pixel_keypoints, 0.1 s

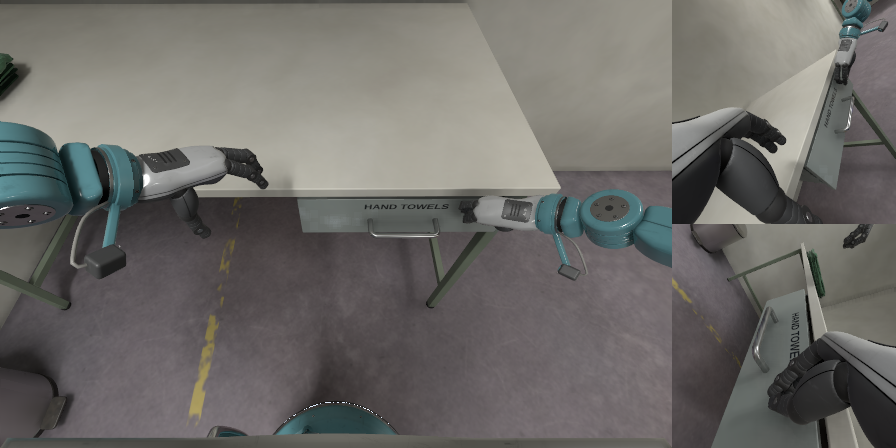R 272 -13 631, -8 3 100, -96 -27 -7, 0, tips 14 41 123, 22 51 125, 4 49 125. L -148 -27 443, 17 38 91, -70 70 -16, 90, tips 15 6 124, 21 -99 125, 4 -99 125. Base. Head 0 57. Camera 1255, 0 -54 -84

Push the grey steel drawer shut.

R669479506636488505627484505t501503499i499497499m500500501 L343397500t501499500i500501500m500500500 B500500500
